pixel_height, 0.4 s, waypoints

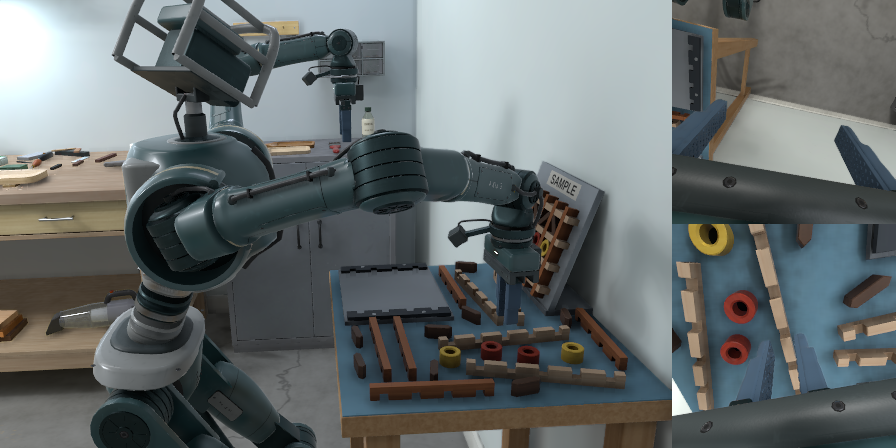R 267 433 887, 0 100 0, -13 0 99, 22. L 16 210 1430, 0 100 0, -4 0 100, 110. Base. Camera 491, -1 29 96, 100 3 0

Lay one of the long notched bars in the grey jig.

R503333019500500500500 B500500500
